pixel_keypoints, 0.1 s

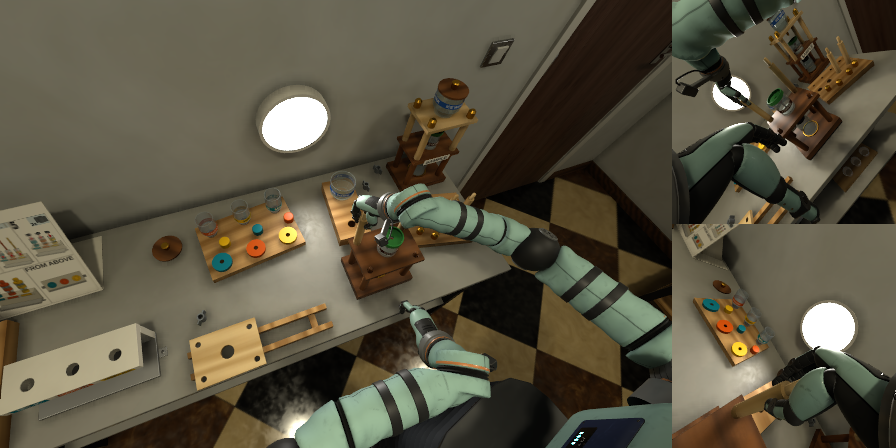R 66 -7 787, -7 49 87, -65 -68 33, 15, tips 14 23 104, 20 50 105, 5 51 105. L 167 230 681, -7 49 87, 26 85 -46, 77, tips 13 6 105, 20 -84 105, 5 -85 105. Base. Camera 965, 7 -49 -87

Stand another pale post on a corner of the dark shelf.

R533454501531504499520487503t500499500i500502500m500502500 L594637500583688502569626498t500499500i500501500m500500500 B500500500
